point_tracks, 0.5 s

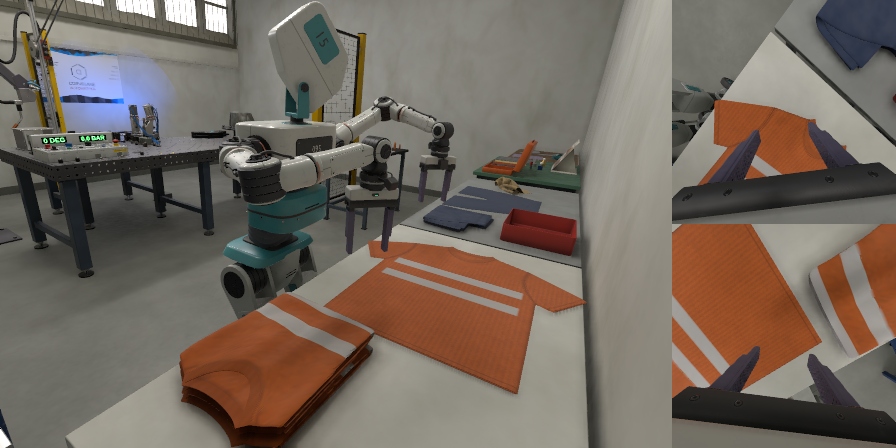R 83 62 934, -5 94 34, -96 4 -26, 88. L 379 -101 1375, -6 94 34, 96 -4 27, 88. Base. Camera 1349, 5 -94 -34
0: (369.9, 203.3, 0.893)
1: (384.8, 245.0, 0.949)
2: (346.8, 247.5, 0.920)
10: (436.2, 167.1, 1.334)
11: (443.5, 197.1, 1.390)
12: (419.1, 197.6, 1.360)
base: (0.000, 0.000, 0.000)

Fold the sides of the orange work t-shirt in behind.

0: (364.6, 222.0, 0.857)
1: (379.7, 267.6, 0.894)
2: (342.4, 264.3, 0.901)
10: (439.7, 179.6, 1.335)
11: (447.4, 210.5, 1.373)
12: (422.7, 208.6, 1.379)
